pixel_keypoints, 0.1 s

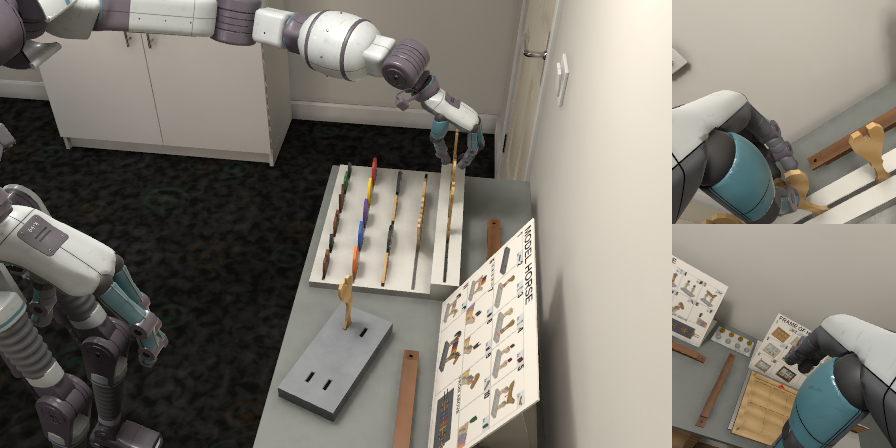R -269 116 825, 2 76 65, 95 18 -24, 119, tips 21 -14 152, 30 130 154, 6 130 155. L 270 -150 1682, 5 76 65, -99 -6 16, 16, tips 22 -40 153, 34 -75 154, 9 -76 154. Base. Camera 1152, -2 -76 -65

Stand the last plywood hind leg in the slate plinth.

R233535500t500500500i500500500m500500500 L619335501610402500622402501t500498500i500503500m500503500 B500500500
